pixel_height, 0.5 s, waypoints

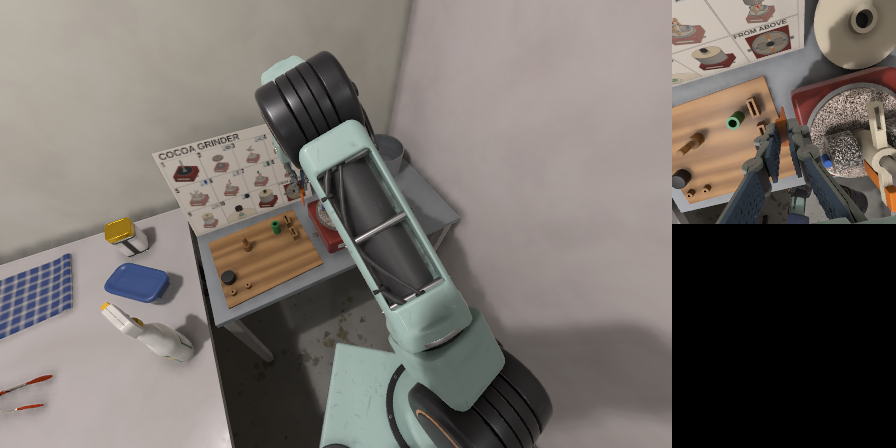R -109 586 574, 0 100 1, 90 0 43, 11. Base. Camera 769, 0 81 59, 100 0 0

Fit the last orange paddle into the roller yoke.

R333154268500499500489
